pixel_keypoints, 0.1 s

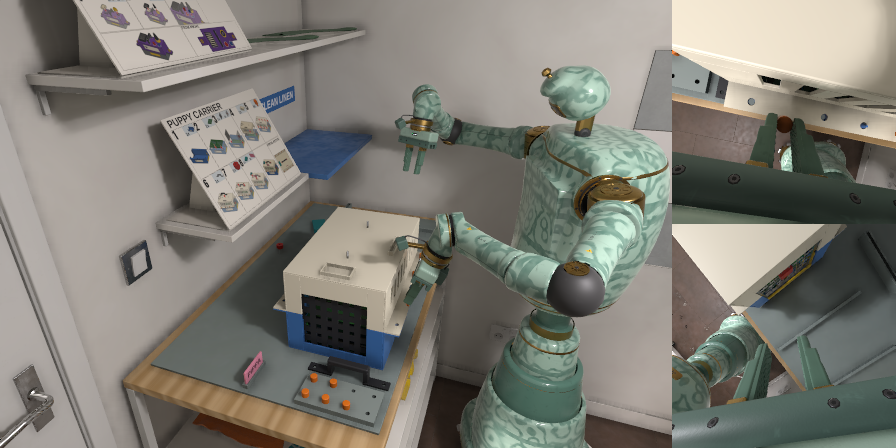R 235 -171 1417, -16 95 28, -71 -31 63, 31. L 181 177 1112, -35 78 52, 34 -41 84, 17. Base. Camera 1728, -1 -89 -45

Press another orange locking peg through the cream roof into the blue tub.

R582359500 L595544537574594529572600542 B500500500
